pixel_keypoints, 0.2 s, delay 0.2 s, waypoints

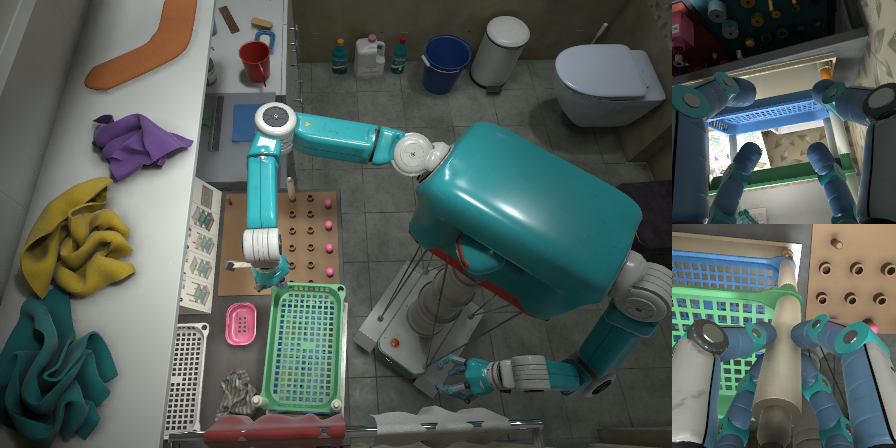R -150 134 1047, -2 43 90, 68 -66 33, 17, tips 0 -16 122, 15 0 122, 0 14 121, -15 0 122. L 271 382 1061, -66 31 69, 39 92 -4, 50, tips 0 32 123, 32 0 123, 0 -32 123, -32 0 123. Base. Camera 1316, 1 -42 -91

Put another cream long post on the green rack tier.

R432557510435587511441577506t500508496i484500492m501487493r515500492 L651725499614752500602708501t500500500i500500500m500499500r501500500 B501500500
